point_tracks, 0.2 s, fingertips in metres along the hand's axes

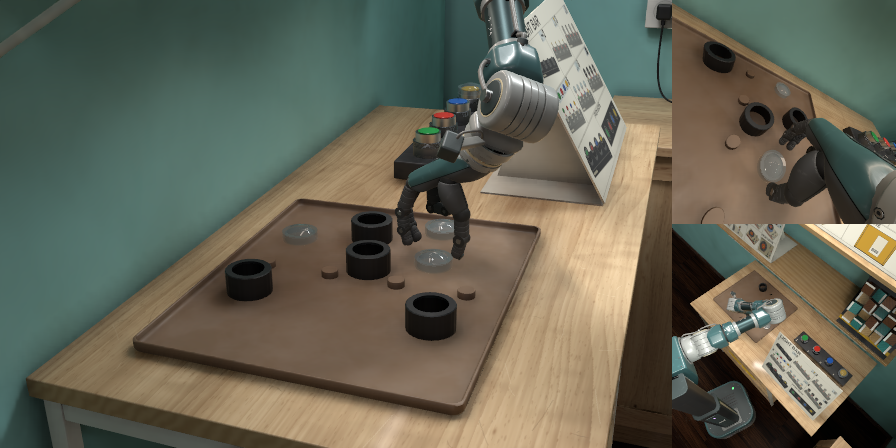R 128 22 1104, 3 92 40, -72 -26 65, 59, tips 15 10 124, 24 84 126, 6 84 126, -10 40 66, -21 39 60. Base. Camera 494, -3 -92 -39
0: (434.9, 152.6, 1.057)
1: (457.4, 248.3, 1.079)
2: (409.6, 231.9, 1.130)
3 thumb: (0.015, 0.010, 0.124)
4 index: (0.024, 0.084, 0.126)
5 middle: (0.006, 0.084, 0.126)
6 ring: (-0.010, 0.040, 0.066)
7 little: (-0.021, 0.039, 0.060)
base: (0.000, 0.000, 0.000)

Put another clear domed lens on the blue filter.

0: (434.5, 162.3, 1.062)
1: (456.9, 257.5, 1.083)
2: (409.3, 240.6, 1.135)
6 ring: (-0.010, 0.040, 0.065)
